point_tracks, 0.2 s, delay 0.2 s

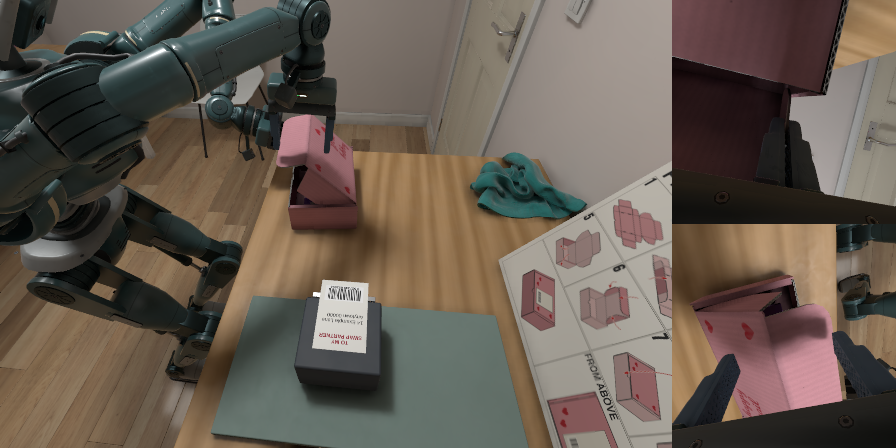R -65 -153 606, -9 67 74, -100 -6 -7, 84. L -66 -211 777, 95 21 25, -2 -73 68, 2. Base. Camera 539, -2 -67 -74
0: (302.0, 79.6, 0.517)
1: (328.4, 144.7, 0.610)
2: (273.6, 140.6, 0.602)
10: (258.7, 122.8, 0.746)
11: (308.3, 134.4, 0.784)
12: (308.0, 139.3, 0.769)
base: (0.000, 0.000, 0.000)

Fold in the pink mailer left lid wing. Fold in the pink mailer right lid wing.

0: (305.0, 87.6, 0.528)
1: (330.4, 150.4, 0.620)
2: (276.6, 146.4, 0.613)
10: (259.0, 123.0, 0.747)
11: (308.5, 134.8, 0.784)
12: (308.2, 139.3, 0.770)
